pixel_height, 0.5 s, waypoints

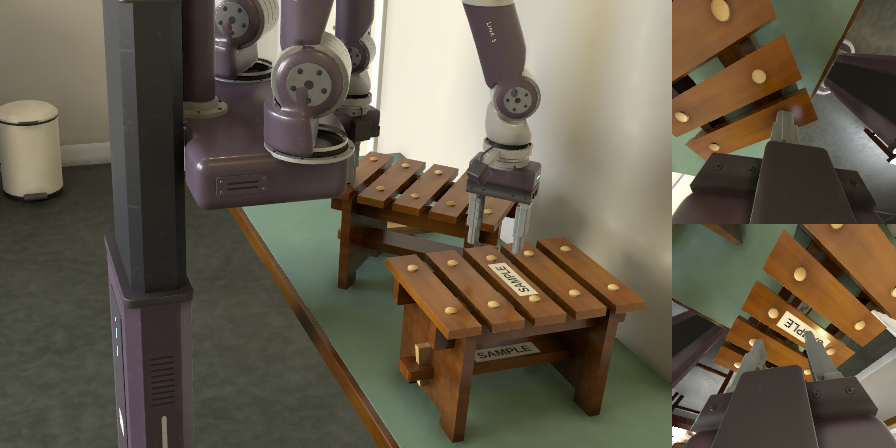R 267 589 1249, 1 100 0, 91 0 -42, 56. L 52 626 1569, 0 100 0, -87 0 -49, 0. Base. Camera 842, 2 42 91, 100 -5 0

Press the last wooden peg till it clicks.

R496237253500500500500 L344160234500500500540 B500500500
